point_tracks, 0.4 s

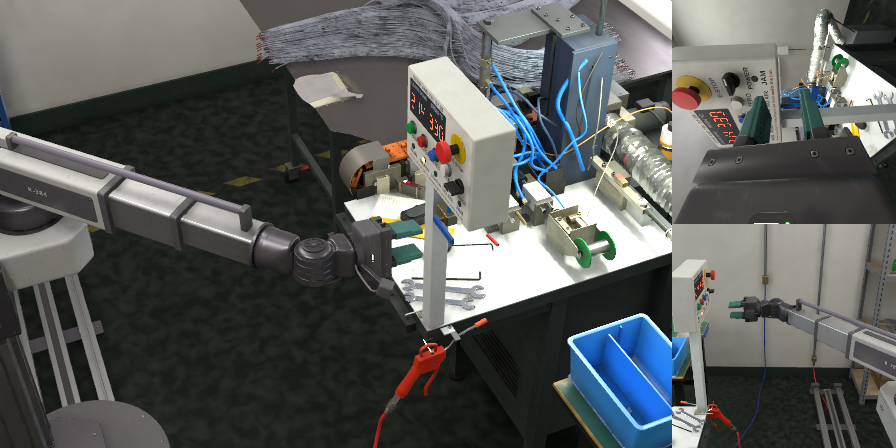R 133 28 1777, 93 -21 30, 3 87 49, 38. Camera 2329, -4 -76 -64
0: (347.5, 253.6, 1.741)
1: (411.2, 224.6, 1.763)
2: (411.0, 253.0, 1.792)

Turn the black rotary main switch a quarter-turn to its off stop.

0: (347.3, 251.1, 1.737)
1: (411.5, 220.2, 1.750)
2: (411.0, 245.5, 1.787)
